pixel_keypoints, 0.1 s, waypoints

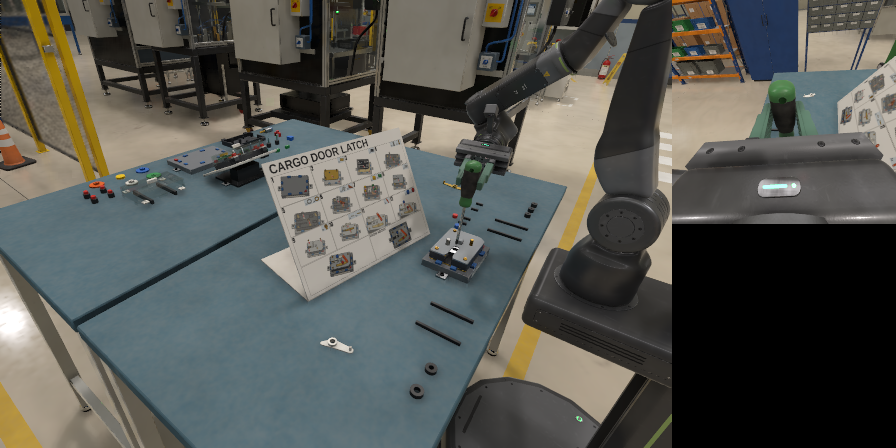R 280 -90 777, -50 63 -59, -86 -28 42, 32. Base. Camera 553, 2 -86 -52

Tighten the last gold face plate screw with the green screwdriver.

R639389506638436508628434487 B500500500
